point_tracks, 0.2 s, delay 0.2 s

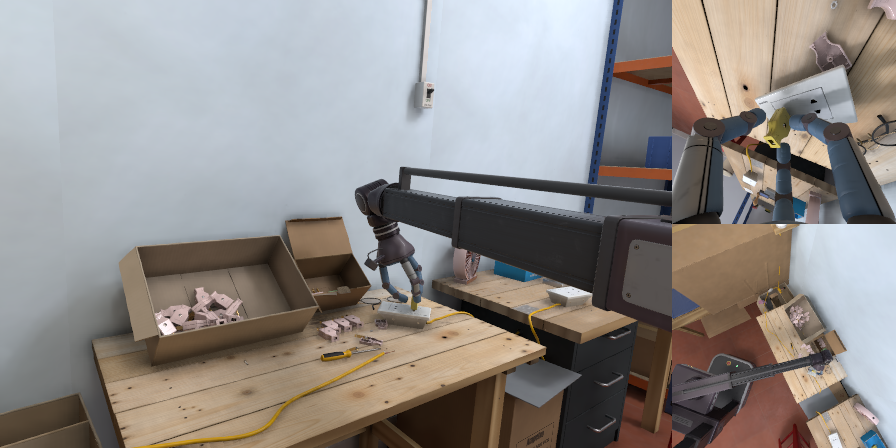R 176 167 1030, 36 93 10, -26 0 97, 37, tips 0 -32 146, 13 8 147, -28 16 147. Camera 392, 5 -99 -16
0: (391.9, 246.8, 1.018)
1: (414.6, 295.7, 1.002)
2: (404.4, 291.9, 1.057)
3: (0.000, -0.032, 0.146)
4: (0.013, 0.008, 0.147)
5: (-0.028, 0.016, 0.147)

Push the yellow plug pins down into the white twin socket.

0: (392.7, 236.2, 1.014)
1: (415.4, 285.1, 0.998)
2: (405.2, 281.9, 1.053)
4: (0.013, 0.008, 0.146)
5: (-0.027, 0.015, 0.146)
